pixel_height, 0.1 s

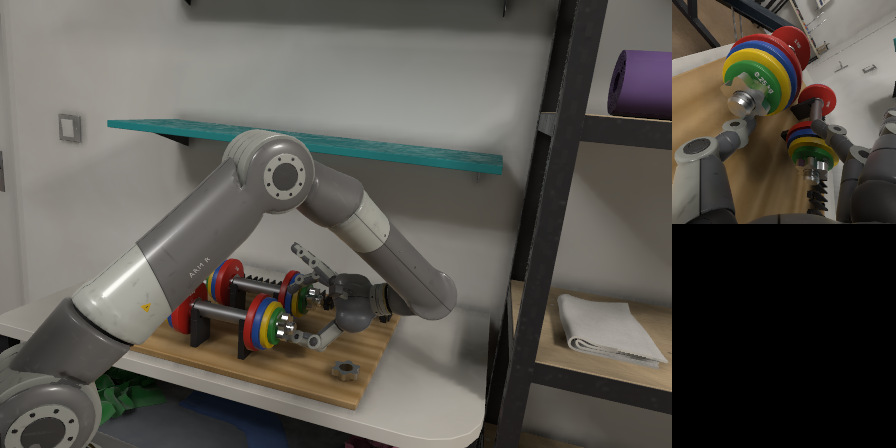R -45 423 938, -86 36 35, -4 -75 66, 75, tips 0 -50 176, 30 125 157, 0 48 178, -30 124 157. Base. Camera 522, 2 24 97, 100 -9 0

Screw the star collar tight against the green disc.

R292321087501509507493t500504500i500500500m500495500r500500500 B500500500
